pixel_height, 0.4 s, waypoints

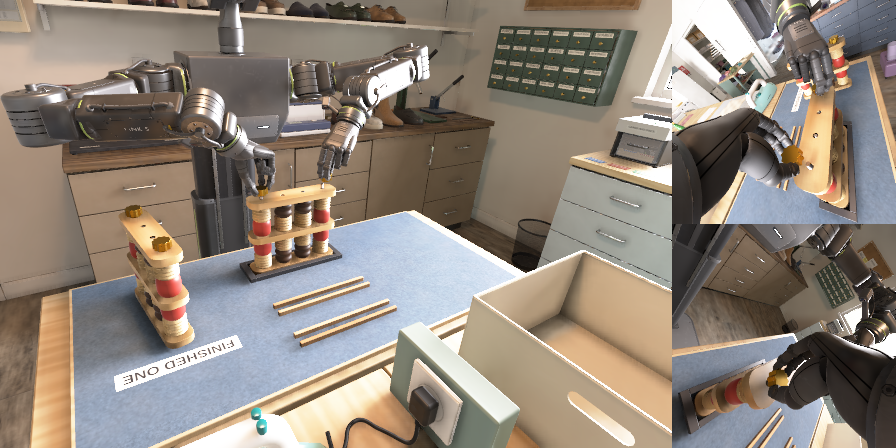R -144 308 770, 23 97 -1, 48 -10 87, 18, tips 13 22 104, 22 51 105, 4 55 104, -8 36 47, -18 35 42. L -6 290 832, -16 99 1, 32 4 95, 19, tips 11 -21 104, 19 -54 105, 4 -52 105, -8 -36 47, -18 -35 43. Base. Camera 526, 2 45 89, 100 -5 0

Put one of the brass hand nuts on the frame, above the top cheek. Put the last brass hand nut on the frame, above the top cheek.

R259187218500500500485t504529488i496485494m500487494r500500500l500500500 L324172236500500501485t503472489i499517494m501513494r500501501l500500500 B500500500
